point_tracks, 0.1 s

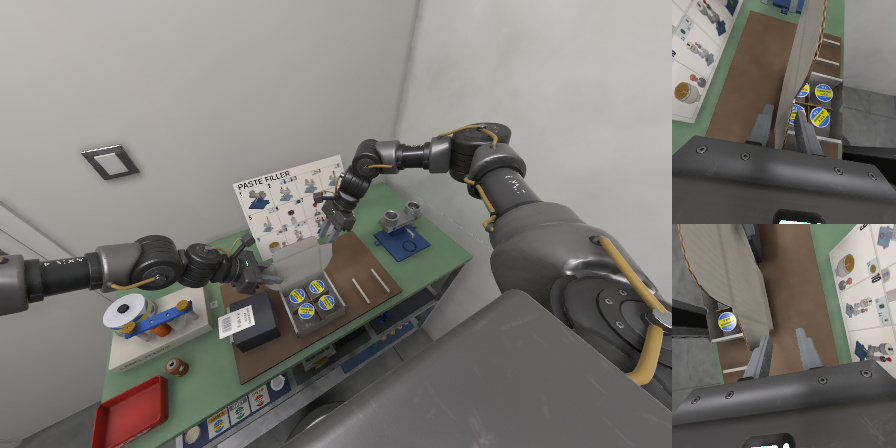R -34 46 716, -42 78 46, -49 -62 62, 34. L -172 146 642, 61 27 75, 49 61 -62, 30. Base. Camera 709, 0 -70 -71
0: (340.8, 206.9, 0.661)
1: (328.4, 243.2, 0.699)
2: (320.7, 232.1, 0.732)
10: (235.8, 268.9, 0.552)
11: (278.0, 280.6, 0.626)
12: (272.4, 267.3, 0.657)
base: (0.000, 0.000, 0.000)

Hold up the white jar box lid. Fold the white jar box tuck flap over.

0: (340.7, 207.7, 0.662)
1: (328.3, 244.0, 0.700)
2: (320.7, 232.8, 0.733)
10: (237.7, 269.5, 0.555)
11: (279.5, 281.0, 0.629)
12: (273.7, 267.7, 0.661)
